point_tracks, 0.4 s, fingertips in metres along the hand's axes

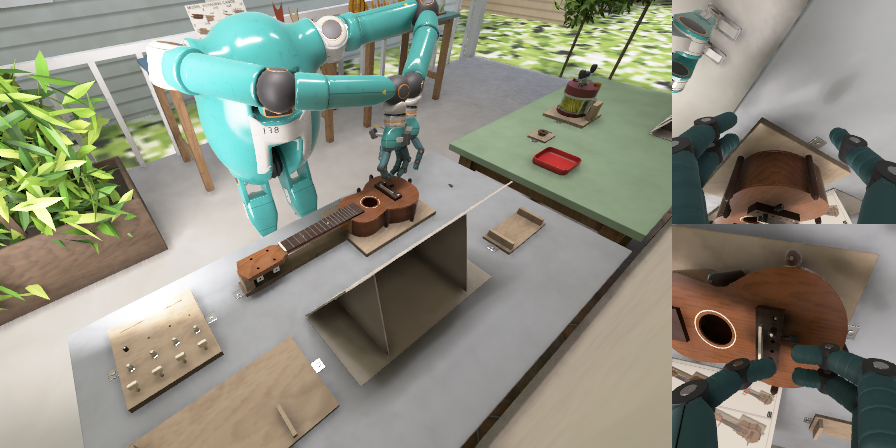R 164 -133 933, 5 88 48, 67 -39 63, 13, tips 0 -16 130, 12 14 130, -12 14 131. L 209 -200 1067, -5 89 46, 95 18 -24, 89, tips 0 54 145, 12 -53 147, -12 -53 147. Base. Camera 646, -3 -73 -68
0: (393.3, 134.8, 0.876)
1: (388.8, 178.5, 0.923)
2: (395.2, 175.1, 0.944)
3 thumb: (0.000, -0.016, 0.130)
4 index: (0.012, 0.014, 0.130)
5 middle: (-0.012, 0.014, 0.131)
10: (404.1, 124.4, 1.012)
11: (415.6, 164.2, 1.053)
12: (382.2, 159.7, 1.080)
13 thumb: (0.000, 0.054, 0.145)
14 index: (0.012, -0.053, 0.147)
15 middle: (-0.012, -0.053, 0.147)
base: (0.000, 0.000, 0.000)

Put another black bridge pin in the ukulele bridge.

0: (395.4, 137.6, 0.870)
1: (393.2, 180.3, 0.928)
2: (394.2, 174.9, 0.953)
3 thumb: (0.000, -0.016, 0.129)
4 index: (0.012, 0.015, 0.130)
10: (404.1, 124.4, 1.012)
11: (415.4, 164.2, 1.054)
12: (382.1, 159.7, 1.080)
